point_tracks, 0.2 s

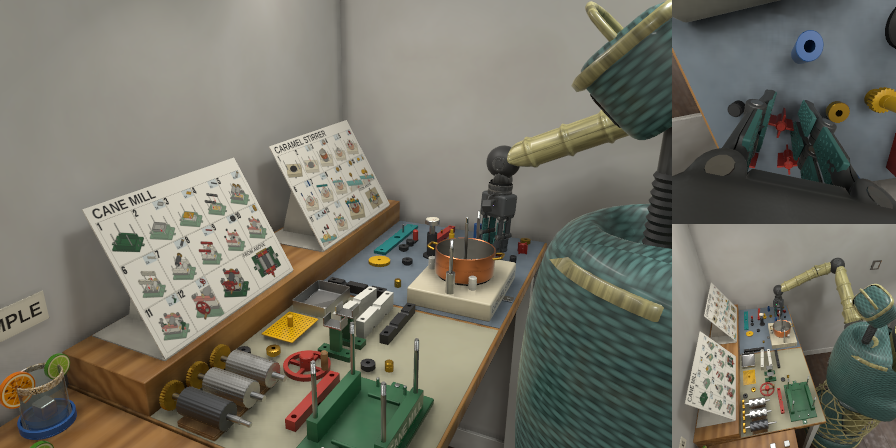R 436 56 1560, -3 95 30, -55 -26 79, 31. Base. Camera 632, -3 -94 -34
0: (497.7, 201.4, 1.524)
1: (500.0, 246.1, 1.539)
2: (485.7, 240.7, 1.580)
base: (0.000, 0.000, 0.000)

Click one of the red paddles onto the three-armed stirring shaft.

0: (497.7, 201.4, 1.523)
1: (495.6, 244.4, 1.551)
2: (489.9, 242.3, 1.567)
